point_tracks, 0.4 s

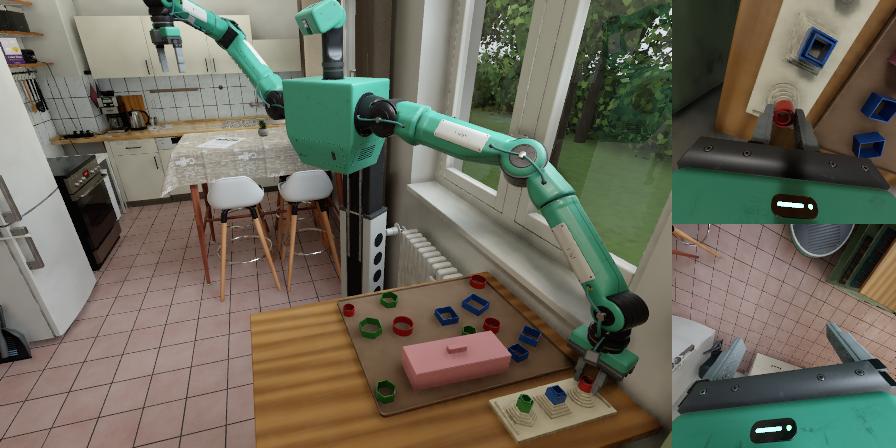R -553 -528 1177, 3 89 45, 75 28 -60, 110. L 575 360 792, 3 89 46, -47 -39 79, 27. Base. Camera 757, -2 -89 -45
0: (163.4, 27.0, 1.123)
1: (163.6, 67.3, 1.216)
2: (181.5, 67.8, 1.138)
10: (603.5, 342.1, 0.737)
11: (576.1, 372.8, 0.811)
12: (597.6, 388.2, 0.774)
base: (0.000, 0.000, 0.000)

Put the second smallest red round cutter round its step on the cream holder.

0: (163.4, 27.1, 1.123)
1: (163.5, 67.4, 1.216)
2: (181.5, 67.8, 1.138)
10: (603.0, 344.4, 0.740)
11: (576.8, 375.7, 0.812)
12: (595.4, 389.3, 0.779)
